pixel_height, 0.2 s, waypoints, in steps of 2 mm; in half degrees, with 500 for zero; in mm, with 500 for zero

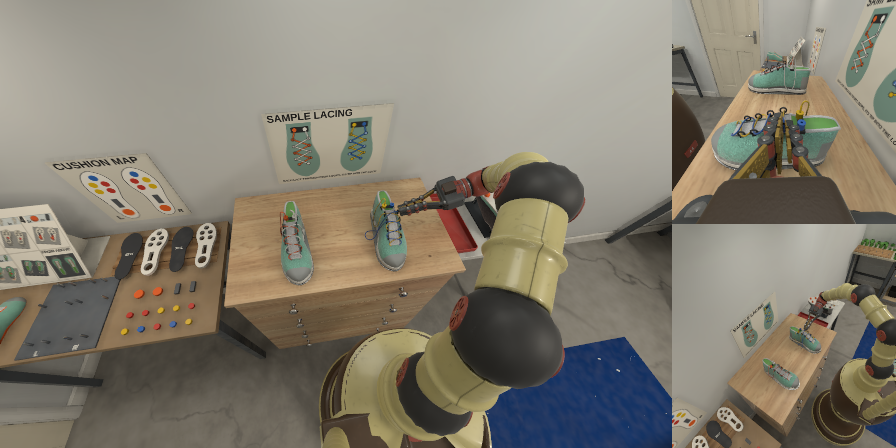R 228 649 522, -92 38 -12, -18 -13 98, 3. Camera 1729, 0 82 58, 100 0 0

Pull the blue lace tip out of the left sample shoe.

R405206542500501499497
